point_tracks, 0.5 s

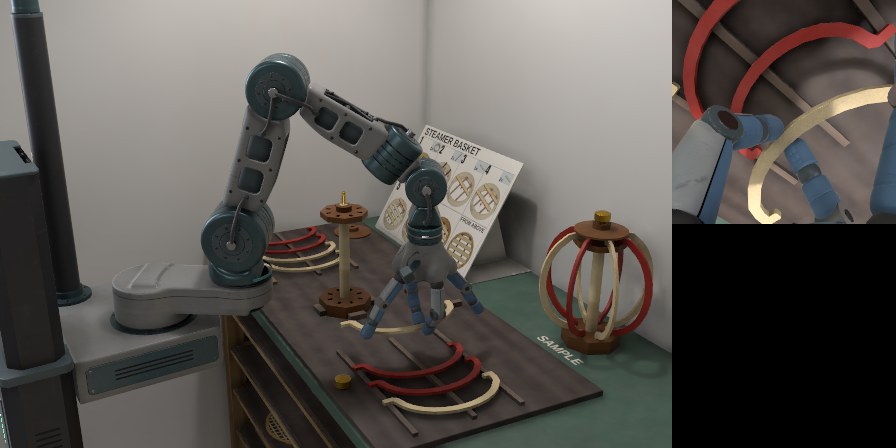R 156 175 1430, 3 93 36, -38 -32 87, 9, tips 0 -14 157, 110 0 149, 0 14 158, -110 0 149. Base. Camera 753, -2 -94 -35
0: (423.4, 259.4, 1.387)
1: (426.5, 324.9, 1.417)
2: (418.7, 317.8, 1.442)
3: (0.000, -0.014, 0.157)
4: (0.110, 0.000, 0.149)
5: (0.000, 0.014, 0.158)
6: (-0.110, 0.000, 0.149)
base: (0.000, 0.000, 0.000)

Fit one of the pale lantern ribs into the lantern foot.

0: (413.3, 252.5, 1.353)
1: (413.0, 315.1, 1.400)
2: (417.7, 309.2, 1.416)
3: (0.000, -0.010, 0.156)
4: (0.109, 0.000, 0.150)
5: (0.000, 0.008, 0.155)
6: (-0.109, 0.000, 0.150)
